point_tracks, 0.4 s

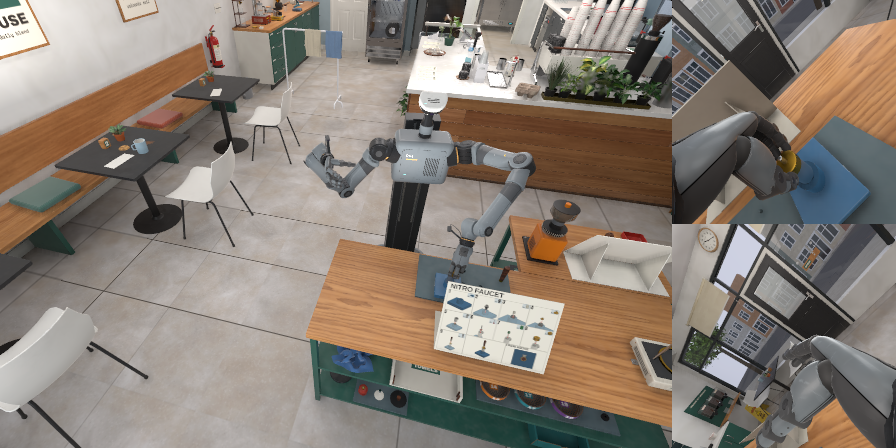R 45 -224 1453, 86 34 -39, -51 64 -58, 96, tips 17 -13 122, 29 106 123, 6 107 125, -18 107 121. L 535 215 1533, 0 75 66, 42 -60 68, 29, tips 17 -24 124, 26 -71 125, 6 -69 125, -13 -42 58. Base. Camera 1315, 0 -75 -67
0: (322.0, 163.8, 1.499)
1: (351.8, 164.0, 1.486)
2: (338.6, 178.8, 1.419)
3: (0.017, -0.013, 0.122)
4: (0.029, 0.106, 0.123)
5: (0.006, 0.107, 0.125)
6: (-0.018, 0.107, 0.121)
10: (458.8, 251.9, 1.454)
11: (453.4, 266.5, 1.549)
12: (451.4, 274.0, 1.516)
13: (0.017, -0.024, 0.124)
14: (0.026, -0.071, 0.125)
15: (0.006, -0.069, 0.125)
16: (-0.013, -0.042, 0.058)
base: (0.000, 0.000, 0.000)

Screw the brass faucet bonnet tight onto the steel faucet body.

0: (321.9, 163.9, 1.499)
1: (351.8, 164.1, 1.486)
2: (338.6, 178.9, 1.419)
10: (458.7, 252.1, 1.454)
11: (452.0, 266.0, 1.553)
12: (452.3, 274.6, 1.515)
13: (0.017, -0.023, 0.124)
14: (0.026, -0.073, 0.125)
15: (0.006, -0.071, 0.125)
16: (-0.013, -0.042, 0.057)
